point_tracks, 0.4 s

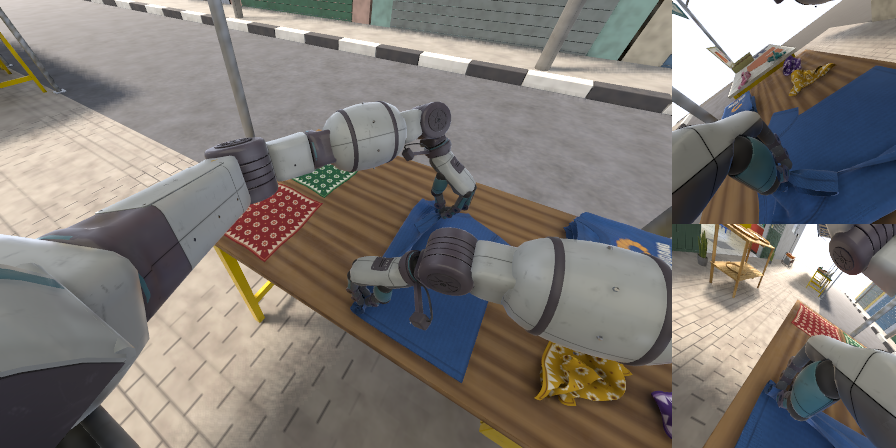R 73 176 614, 1 68 74, -84 -40 38, 0, tips 22 54 151, 30 71 154, 6 68 153. L 304 -39 747, 0 66 75, -83 -42 37, 0, tips 20 -57 150, 30 -68 154, 6 -66 152. Base. Head 30 48. Camera 1418, 0 -67 -74
0: (371.3, 270.3, 0.526)
1: (370.2, 300.4, 0.610)
2: (362.6, 296.1, 0.618)
3: (0.022, 0.054, 0.151)
4: (0.030, 0.071, 0.154)
5: (0.006, 0.068, 0.153)
10: (456.8, 175.7, 0.657)
11: (438.6, 208.0, 0.750)
12: (445.5, 210.8, 0.743)
13: (0.020, -0.057, 0.150)
14: (0.030, -0.068, 0.154)
15: (0.006, -0.066, 0.152)
base: (0.000, 0.000, 0.000)
head: (0.524, 0.836)

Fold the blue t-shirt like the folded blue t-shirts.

0: (374.9, 275.2, 0.529)
1: (373.3, 304.5, 0.614)
2: (365.8, 300.1, 0.621)
3: (0.024, 0.071, 0.143)
4: (0.029, 0.056, 0.148)
5: (0.006, 0.063, 0.150)
10: (463.0, 191.6, 0.675)
11: (444.6, 221.2, 0.768)
12: (451.4, 224.1, 0.761)
13: (0.024, -0.073, 0.143)
14: (0.029, -0.053, 0.148)
15: (0.006, -0.061, 0.150)
base: (0.000, 0.000, 0.001)
